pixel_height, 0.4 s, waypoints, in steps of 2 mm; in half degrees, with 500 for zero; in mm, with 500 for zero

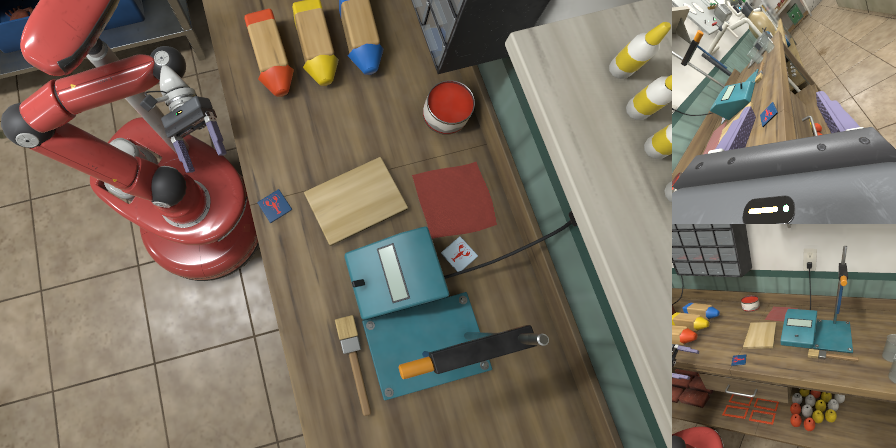R -297 928 367, 37 20 -91, -85 48 -24, 86. Camera 1866, -1 97 23, 100 1 0

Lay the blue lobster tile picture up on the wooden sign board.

R216163475549517449500
